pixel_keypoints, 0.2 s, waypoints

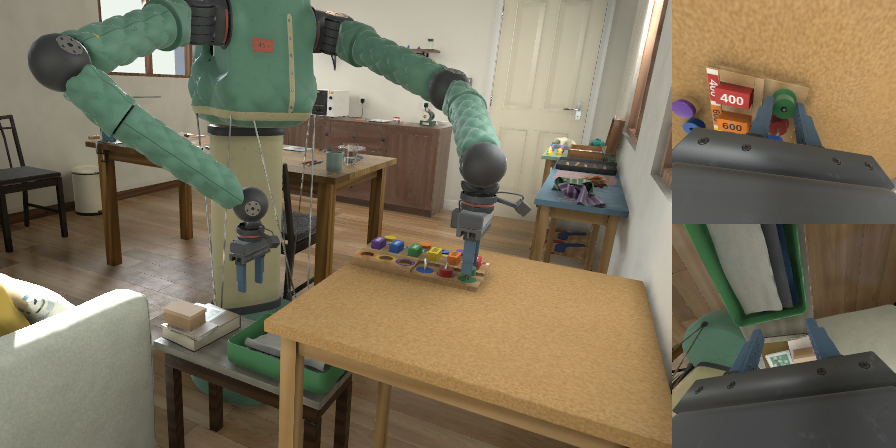R -220 151 1267, -5 96 28, -46 23 -86, 60. L 272 86 1005, -5 96 28, -45 23 -86, 29. Base. Camera 1151, 5 -96 -28

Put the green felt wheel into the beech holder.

R414520500 L638483503628572505633563500 B500500500
